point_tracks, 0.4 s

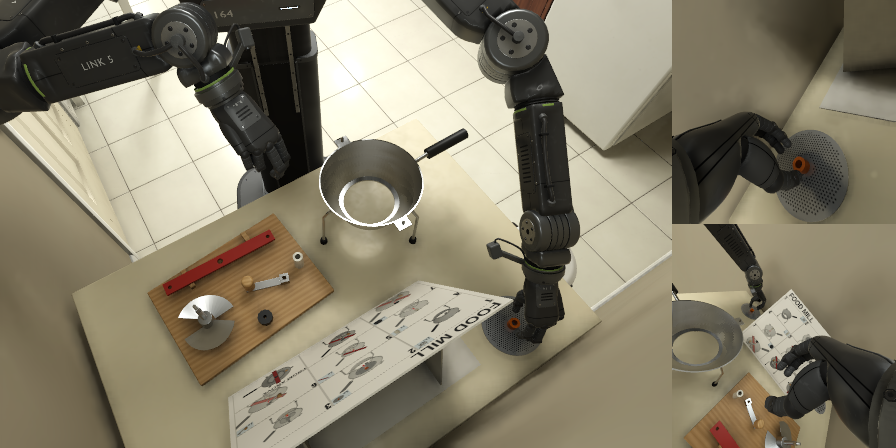R -105 -97 679, 1 47 88, 71 62 -34, 36, tips 13 15 104, 20 63 105, 5 63 105, -8 34 56, -18 33 50. L 338 177 826, 1 47 88, -10 -88 47, 31, tips 12 -17 104, 20 -61 105, 5 -61 105, -8 -34 56, -17 -33 50. Base. Camera 857, -1 -47 -88
0: (252.0, 102.0, 0.574)
1: (253.7, 148.1, 0.689)
2: (278.0, 169.0, 0.670)
3: (0.013, 0.015, 0.104)
4: (0.020, 0.063, 0.105)
5: (0.005, 0.063, 0.105)
6: (-0.008, 0.034, 0.056)
7: (-0.018, 0.033, 0.050)
10: (545.3, 298.4, 0.720)
11: (515.2, 306.1, 0.838)
12: (523.4, 333.3, 0.814)
13: (0.012, -0.017, 0.104)
14: (0.020, -0.061, 0.105)
15: (0.005, -0.061, 0.105)
16: (-0.008, -0.034, 0.056)
17: (-0.017, -0.033, 0.050)
base: (0.000, 0.000, 0.000)

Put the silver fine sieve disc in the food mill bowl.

0: (252.0, 102.0, 0.574)
1: (253.7, 148.1, 0.689)
2: (278.1, 169.1, 0.670)
10: (539.8, 303.0, 0.741)
11: (511.3, 310.0, 0.859)
12: (519.1, 336.6, 0.835)
13: (0.013, -0.017, 0.104)
